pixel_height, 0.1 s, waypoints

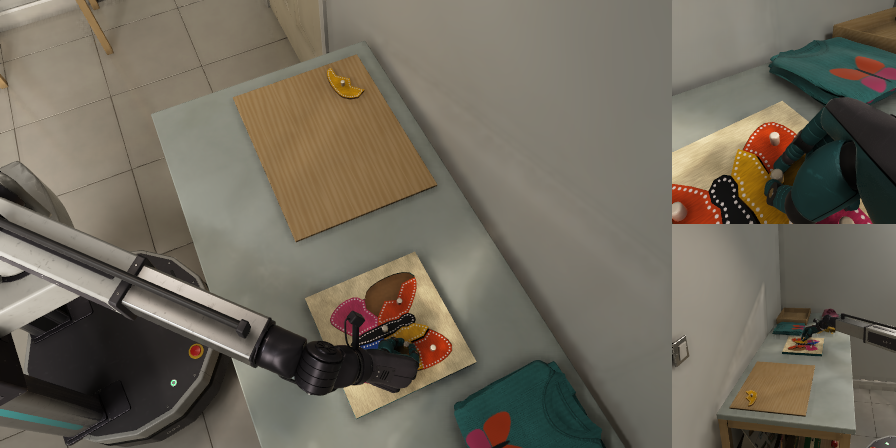R 103 1003 240, 30 76 58, 87 4 -50, 0, tips 15 35 122, 17 58 121, 7 34 78, -8 30 71, -17 31 64. Camera 1037, -3 89 45, 100 3 0

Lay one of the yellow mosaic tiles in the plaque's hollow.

R405345034500501501500t500504499i500498500m500500501r500500499l501500501
